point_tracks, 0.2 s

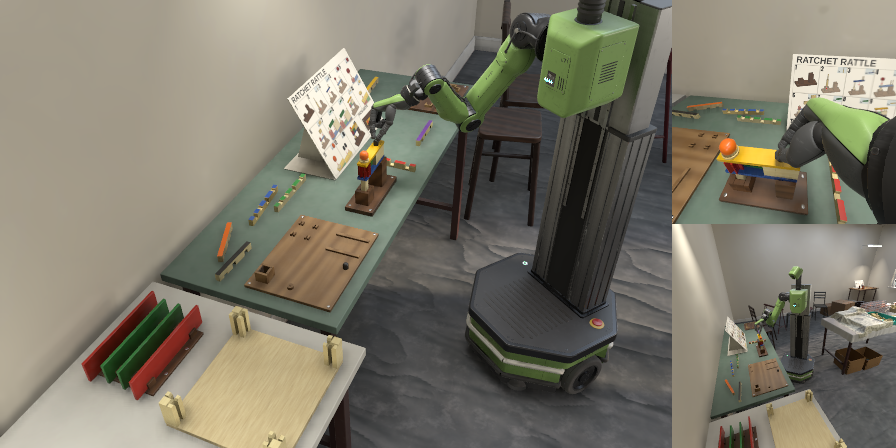R 121 -264 1893, -27 94 19, -83 -33 45, 0, tips 15 39 124, 16 55 125, 6 44 74, -10 40 66. Base. Camera 1131, -5 -79 -61
0: (387.3, 94.8, 1.871)
1: (378.5, 135.3, 1.889)
2: (372.7, 133.5, 1.898)
3: (0.015, 0.039, 0.124)
4: (0.016, 0.055, 0.125)
5: (0.006, 0.044, 0.074)
6: (-0.010, 0.040, 0.066)
base: (0.000, 0.000, 0.000)

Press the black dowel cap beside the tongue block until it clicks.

3: (0.015, 0.042, 0.125)
4: (0.016, 0.051, 0.126)
5: (0.006, 0.043, 0.074)
6: (-0.010, 0.040, 0.067)
